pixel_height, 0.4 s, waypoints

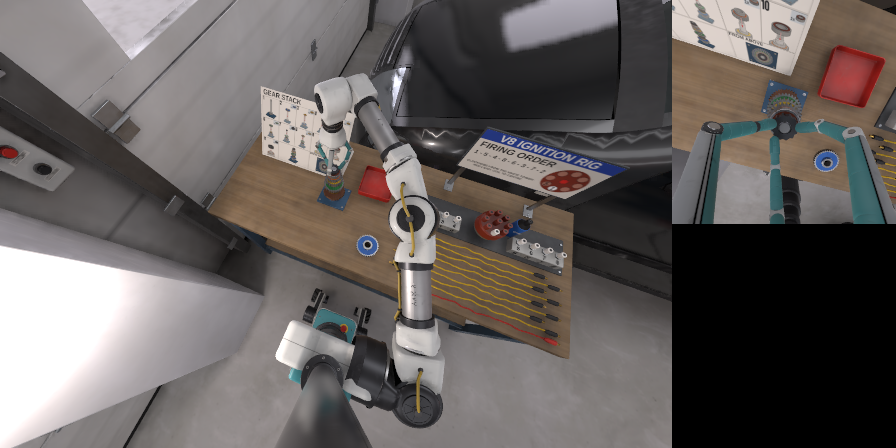R -10 699 494, 0 100 1, 82 0 -57, 30, tips 0 -19 197, 14 18 198, -21 -4 197. Camera 929, 0 93 36, 100 0 0

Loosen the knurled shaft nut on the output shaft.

R333168224499381500485t500518494i479478490m530500490
